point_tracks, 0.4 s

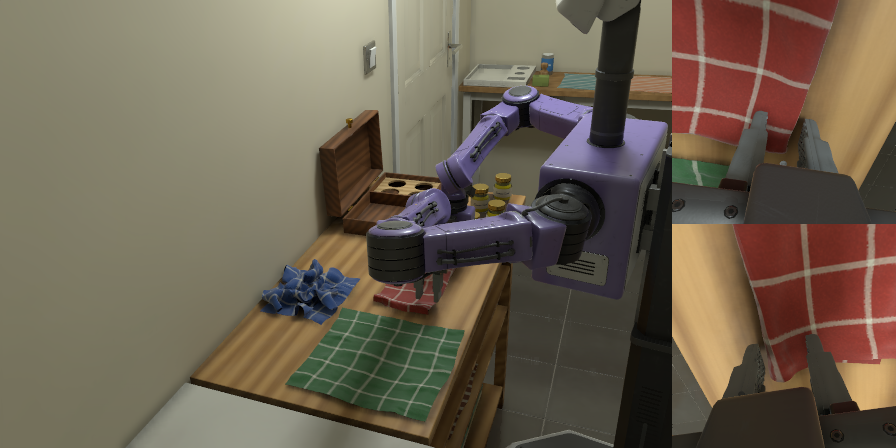R 289 70 1621, 6 89 44, -91 -13 40, 39. L 207 155 1464, 7 89 45, 91 13 -39, 30. Base. Camera 1642, -7 -89 -45
0: (452.5, 207.5, 1.567)
1: (463.6, 253.1, 1.609)
2: (440.2, 249.6, 1.632)
10: (427.3, 245.4, 1.410)
11: (438.4, 294.3, 1.454)
12: (416.7, 290.5, 1.474)
base: (0.000, 0.000, 0.000)

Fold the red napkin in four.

0: (452.0, 213.6, 1.572)
1: (463.0, 259.0, 1.614)
2: (439.7, 255.4, 1.637)
10: (428.0, 250.5, 1.419)
11: (438.4, 298.8, 1.464)
12: (418.0, 295.1, 1.483)
